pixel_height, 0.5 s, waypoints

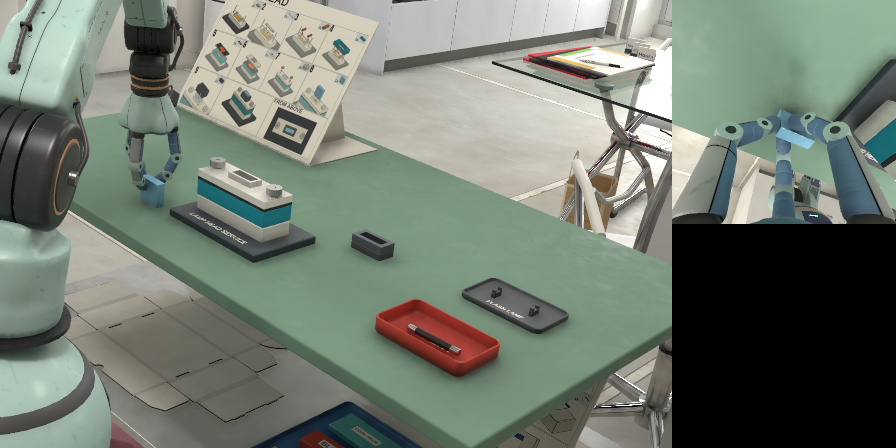R -249 610 1518, 0 100 1, 71 0 -71, 13, tips 0 -13 145, 13 7 146, -14 7 146. Base. Camera 629, 4 40 92, 99 -10 0

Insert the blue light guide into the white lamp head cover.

R155149073500500500487t500507496i488494493m511495494 B500500500
